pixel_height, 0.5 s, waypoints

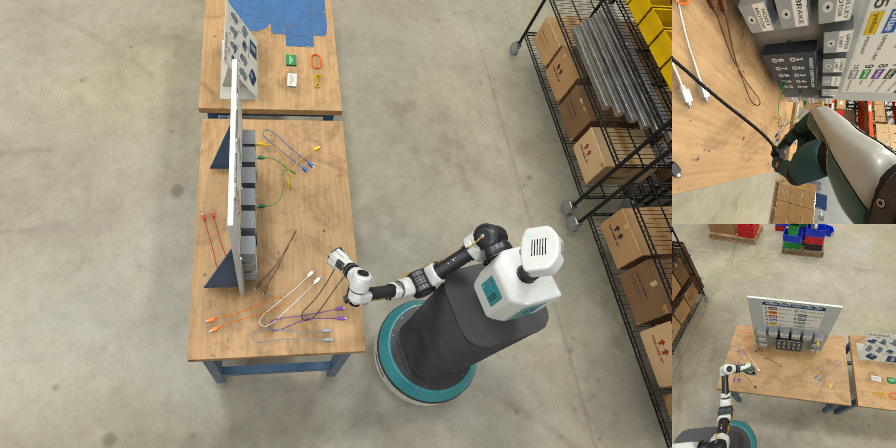R 225 1751 754, 22 71 67, -94 -4 35, 3, tips 15 33 124, 16 57 125, 7 45 63, -10 43 56, -22 42 51. Base. Camera 1968, 11 88 45, 99 -12 0

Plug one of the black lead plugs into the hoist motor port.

R338245404514468499497t503524490i505476489m500500500r501499500l501499501 B500500500
